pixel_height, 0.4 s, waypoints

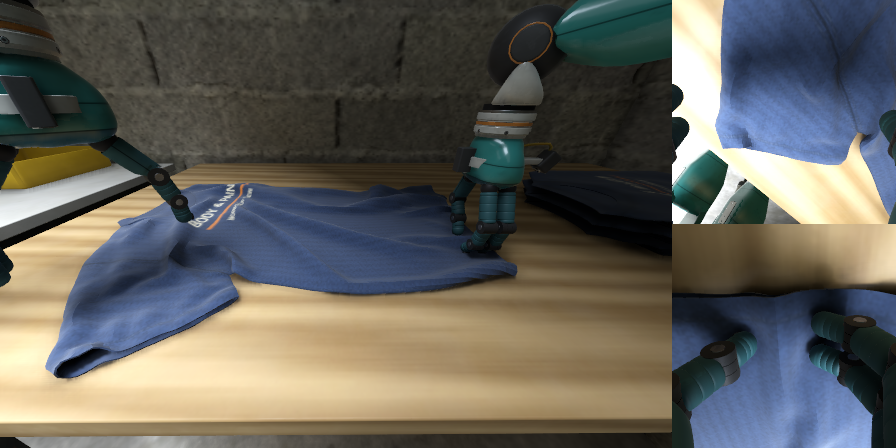R 206 182 304, -1 100 -1, 1 -1 -100, 33, tips 0 -26 145, 12 25 146, -12 24 146. L -238 116 199, 1 100 -1, 66 0 75, 125, tips 0 71 146, 12 -70 146, -12 -70 146. Base. Head 0 28. Camera 199, 0 47 88, 100 0 0

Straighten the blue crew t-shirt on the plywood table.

R466235016500500500501t500500500i500501500m500500500 L092195094499446501499t500500500i500500500m500500500 B500500500
